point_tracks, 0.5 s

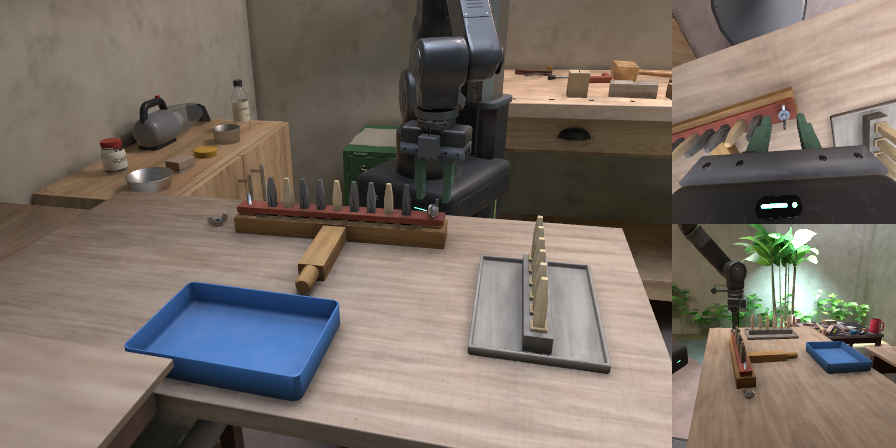R 171 -54 1003, 4 91 42, 89 16 -44, 36. Base. Camera 469, -4 -91 -41
0: (435.2, 125.1, 0.953)
1: (417.7, 190.1, 1.015)
2: (448.2, 194.5, 0.991)
base: (0.000, 0.000, 0.000)

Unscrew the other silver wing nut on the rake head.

0: (435.0, 139.7, 0.963)
1: (421.3, 201.1, 1.033)
2: (444.4, 210.1, 0.993)
